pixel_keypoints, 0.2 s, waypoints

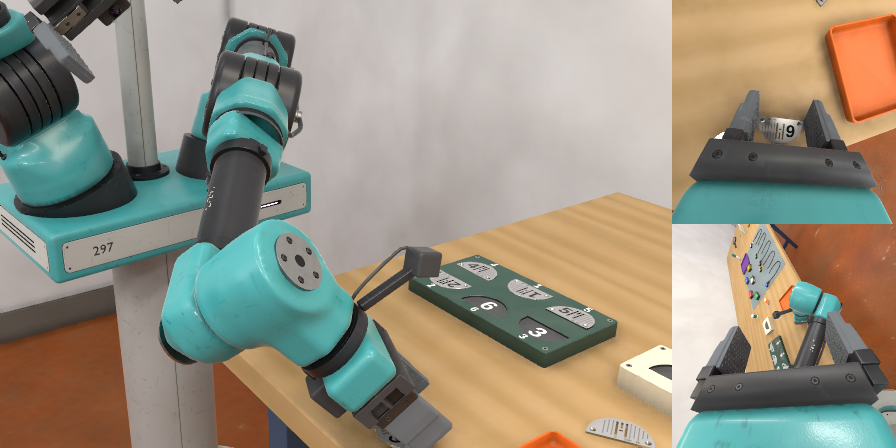R -186 -173 653, 58 67 -46, -75 66 2, 94. L 72 165 683, 68 63 38, 18 36 -92, 57. Camera 428, 1 -93 -37

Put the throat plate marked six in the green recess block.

R226115500 L487642493590790502569728487
